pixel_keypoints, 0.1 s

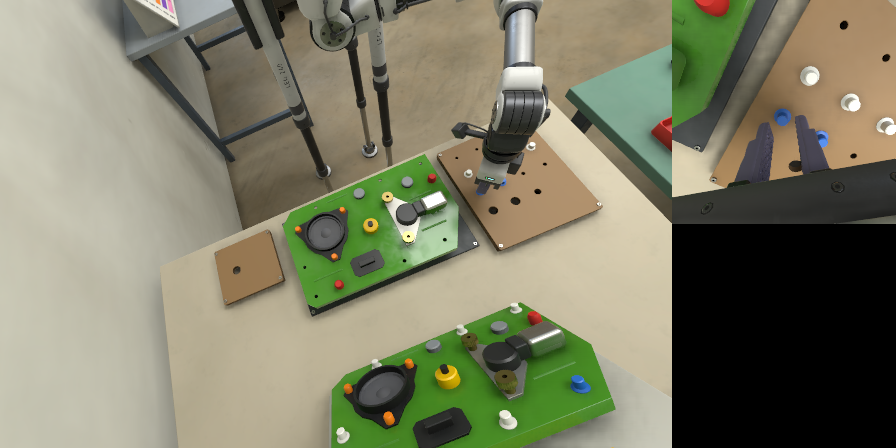R 339 -94 706, 19 39 90, 41 -86 29, 25. Base. Camera 705, -20 -39 -90

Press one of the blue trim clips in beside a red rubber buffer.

R661390501644449501649425501
